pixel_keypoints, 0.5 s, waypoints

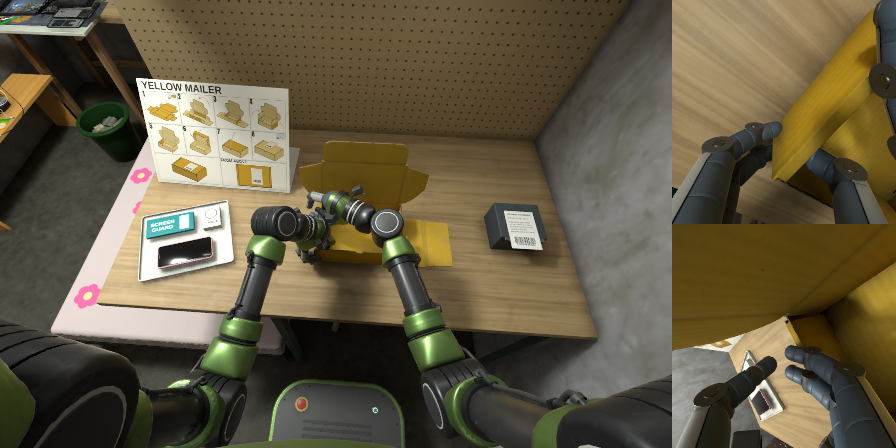R -58 -38 887, -59 1 81, 57 72 41, 8, tips 0 -16 145, 12 10 145, -12 8 146. L -48 82 887, 7 51 86, 88 -44 19, 0, tips 0 8 143, 12 -10 145, -12 -5 144. Base. Camera 830, 0 -52 -85

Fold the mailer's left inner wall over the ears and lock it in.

R504474499471464490485490507t500499500i500530505m500543503 L475509500485538501477545499t500501501i500504499m500494502 B500500500
